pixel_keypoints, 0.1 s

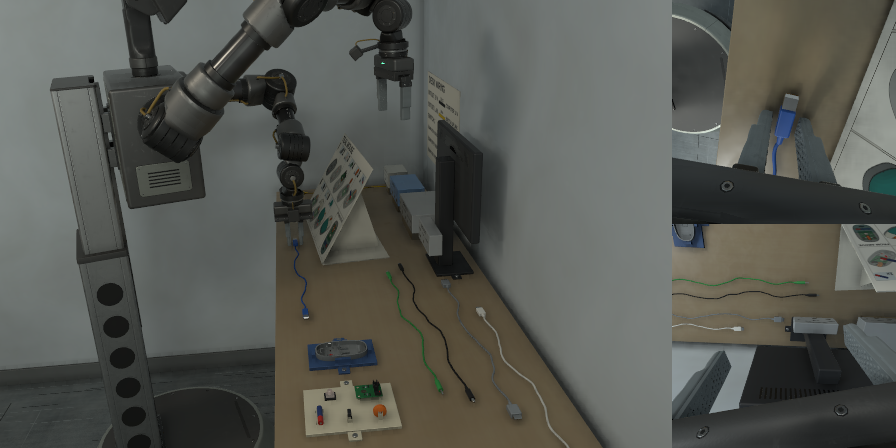R 132 -262 1475, 4 93 36, -35 -33 88, 110. L -121 50 1915, 5 93 37, 99 -8 9, 24. Base. Camera 755, -4 -93 -37

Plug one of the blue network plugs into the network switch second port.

R556249500 L456469501 B500500500
